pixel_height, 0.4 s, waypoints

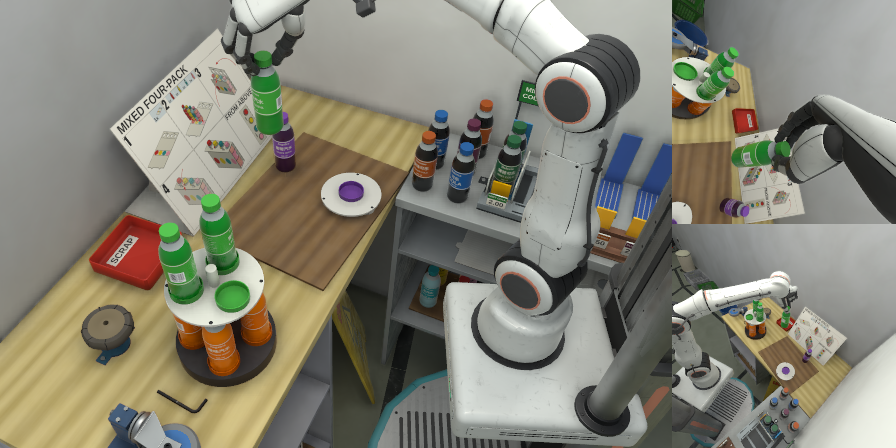R -126 637 972, -15 94 32, -93 -3 -36, 21, tips 22 46 176, 34 89 177, 9 88 178, -14 61 80, -31 59 72. Camera 1125, 0 74 67, 100 0 0

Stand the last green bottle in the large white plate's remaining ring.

R238082537499482499485t501524492i498489496m499488495r500500500l501500500
